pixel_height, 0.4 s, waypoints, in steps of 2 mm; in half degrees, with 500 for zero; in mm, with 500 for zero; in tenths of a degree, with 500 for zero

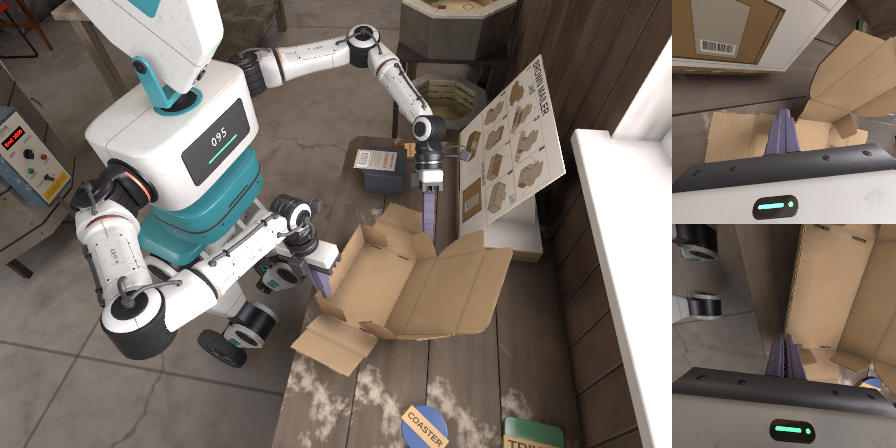R -88 821 453, 15 99 -8, 87 -17 -46, 3. L 169 823 597, -2 77 -64, -3 -64 -77, 0. Base. Camera 1634, -6 79 62, 100 7 0

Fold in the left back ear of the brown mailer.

R323288407500498500497 L407254403498501501500 B500500500
